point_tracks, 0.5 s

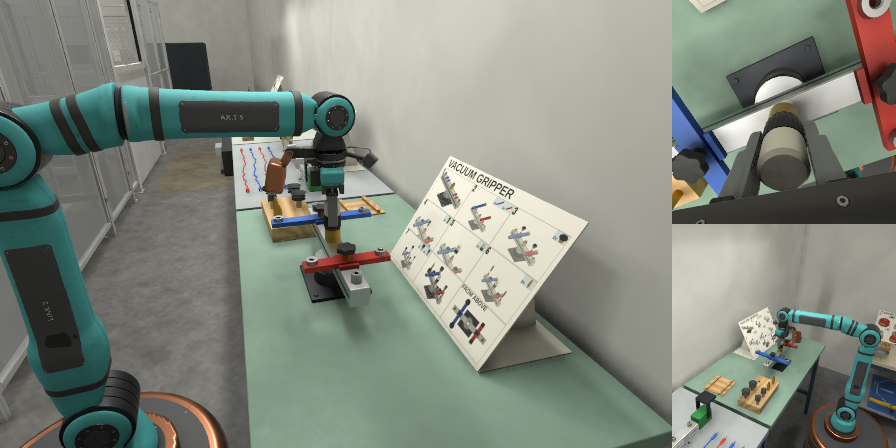R -9 -17 878, 2 91 41, 7 41 -91, 38. Camera 513, -2 -91 -41
0: (330.0, 163.6, 0.829)
1: (330.4, 210.7, 0.905)
2: (332.0, 220.9, 0.852)

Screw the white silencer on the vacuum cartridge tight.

0: (330.1, 163.6, 0.829)
1: (333.6, 211.7, 0.899)
2: (328.6, 219.8, 0.858)
